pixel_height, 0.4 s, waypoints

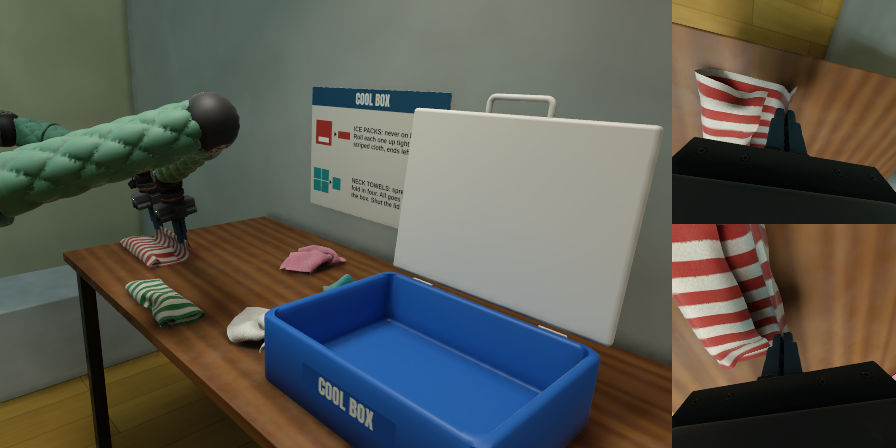R -448 466 1444, 13 99 11, 74 -17 65, 3. L -566 467 1580, 12 99 11, 74 -17 65, 3. Camera 525, 1 27 96, 100 -3 0

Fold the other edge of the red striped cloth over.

R170236068506500492502 L147223068506500492503
